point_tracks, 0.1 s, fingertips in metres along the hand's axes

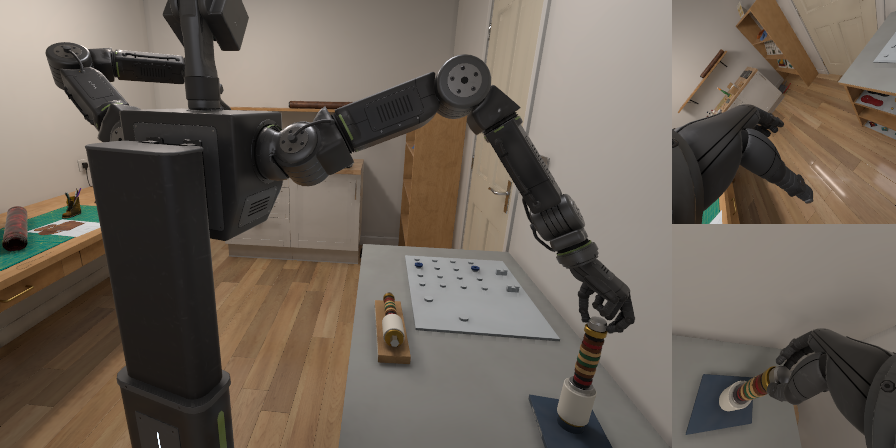R 473 175 690, -1 95 31, 72 22 -65, 26, tips 13 20 105, 20 59 105, 5 59 105, -9 36 47, -18 35 43. L -358 -294 1228, -2 95 31, -38 28 -88, 81, tips 13 10 103, 18 -89 104, 3 -89 105, -11 -90 102, -24 -88 86. Base. Camera 626, 2 -95 -31
0: (614.0, 258.7, 0.652)
1: (583.3, 315.3, 0.705)
2: (613.4, 325.3, 0.675)
3 thumb: (0.013, 0.020, 0.105)
4 index: (0.020, 0.059, 0.105)
5 middle: (0.005, 0.059, 0.105)
6 ring: (-0.009, 0.036, 0.047)
7 little: (-0.018, 0.035, 0.043)
10: (220.3, 91.5, 1.190)
11: (212.8, 132.3, 1.183)
12: (232.9, 130.0, 1.272)
13 thumb: (0.013, 0.010, 0.103)
14 index: (0.018, -0.089, 0.104)
15 middle: (0.003, -0.089, 0.105)
16 ring: (-0.011, -0.090, 0.102)
17 little: (-0.024, -0.088, 0.086)
base: (0.000, 0.000, 0.000)

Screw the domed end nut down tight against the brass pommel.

0: (613.1, 258.5, 0.653)
1: (582.4, 318.0, 0.695)
2: (610.7, 321.5, 0.686)
3 thumb: (0.013, 0.021, 0.104)
4 index: (0.020, 0.060, 0.105)
5 middle: (0.005, 0.058, 0.105)
10: (220.4, 91.5, 1.190)
11: (212.9, 132.3, 1.183)
12: (232.9, 130.0, 1.272)
